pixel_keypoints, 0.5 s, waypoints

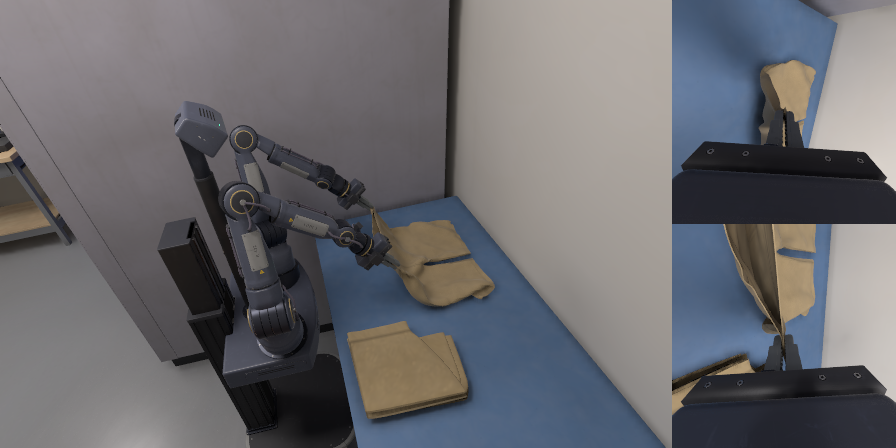R 187 128 1236, 76 45 47, 63 -69 -35, 4. L 130 -70 1518, 76 45 46, 63 -69 -36, 3. Base. Camera 1049, -14 -80 -58

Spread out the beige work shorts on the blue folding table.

R520550515541582518548573517 L501463512525485515519493516 B500499500
